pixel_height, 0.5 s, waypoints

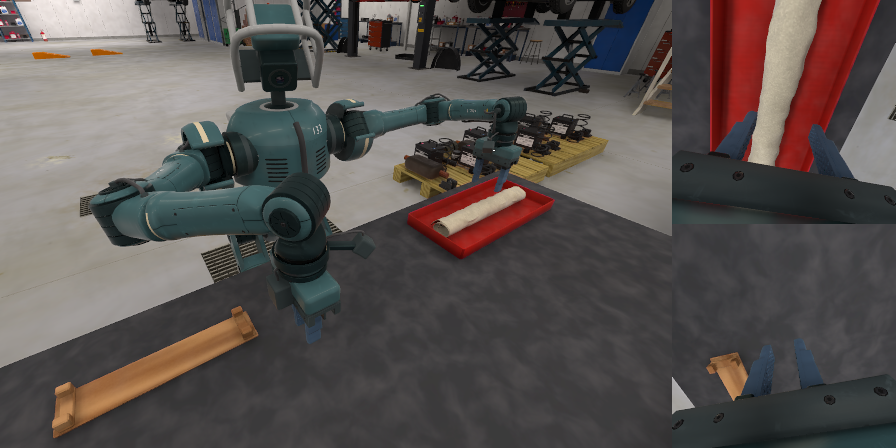R -41 387 290, 0 100 0, 54 0 -84, 26. L 448 417 815, 0 100 -1, -55 1 83, 64. Base. Camera 525, 0 57 82, 100 -1 0

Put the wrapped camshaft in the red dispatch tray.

R306324138 L484173131500500500500 B500500500
